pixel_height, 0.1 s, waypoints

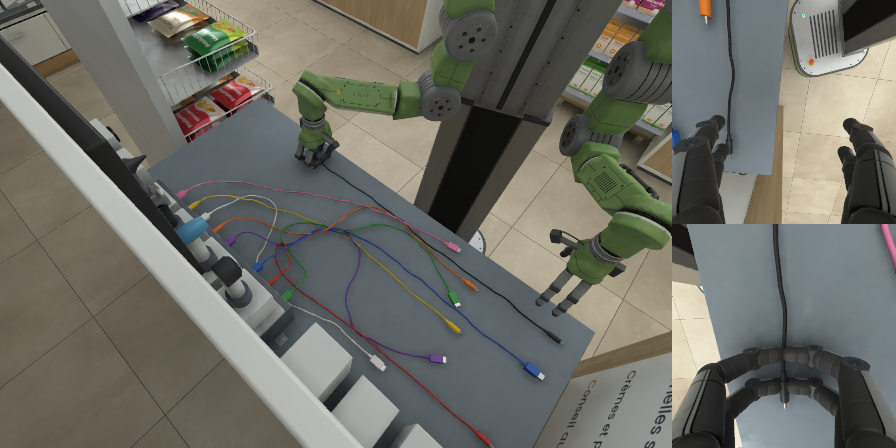R -54 825 725, 0 100 0, -70 0 -71, 0, tips 18 -7 130, 18 7 130, -18 10 129, -18 -10 129. L 509 753 309, 0 100 0, 62 0 79, 126, tips 18 74 147, 18 -74 147, -18 -74 147, -18 74 147. Base. Camera 821, 0 85 52, 100 -1 0

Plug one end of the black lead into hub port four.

R316160000501500500501t500519485i500472477m500474480r500526480 L561280068500502500500i500500500 B500500500
